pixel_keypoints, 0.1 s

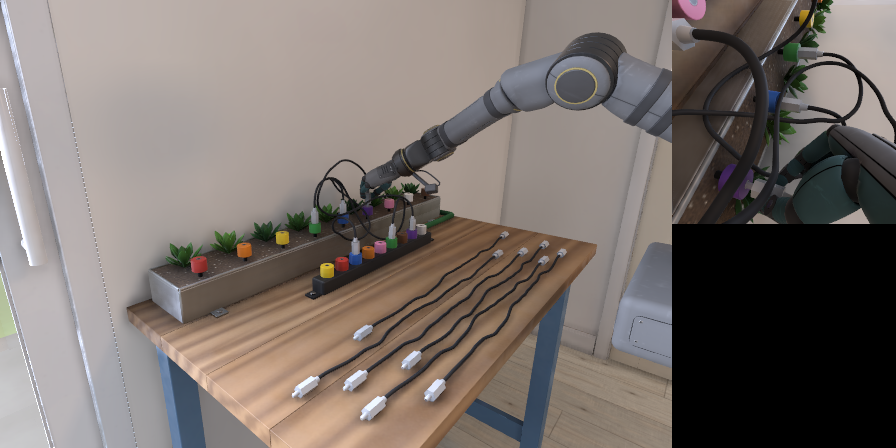R 80 -71 991, -22 44 87, -96 8 -28, 2, tips 12 29 104, 13 50 105, 6 38 52. Base. Camera 354, -1 -95 -30

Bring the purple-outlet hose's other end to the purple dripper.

R548417501534458500529458502t506531483i507471483m500499501 B500500500
